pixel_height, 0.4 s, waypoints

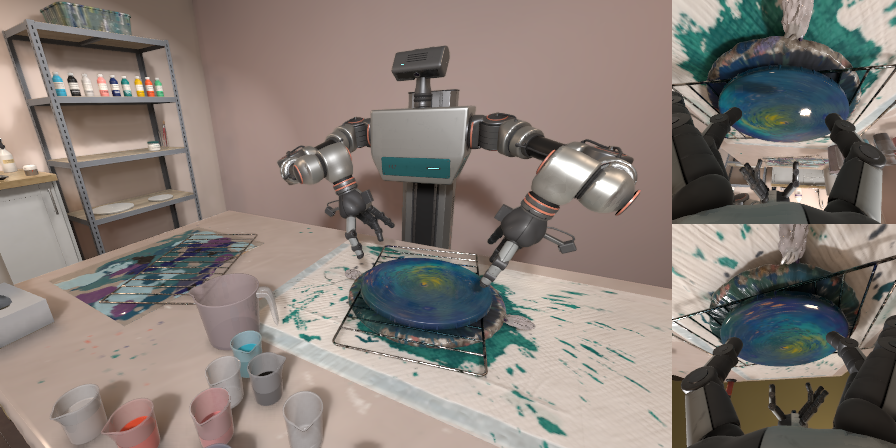R 74 334 779, 36 91 -22, 53 0 85, 99, tips 0 -59 145, 23 104 128, 0 57 146, -23 104 128. L 319 335 626, -35 91 23, -53 1 -85, 99, tips 0 59 145, 23 -104 128, 0 -57 147, -23 -103 128. Base. Camera 466, -1 33 94, 100 4 0

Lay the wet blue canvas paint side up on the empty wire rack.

R361258088500496500501t500500500i500499500m500500499r500499500 L502287088499497501501t500500500i500500500m500500500r500500500 B500500500
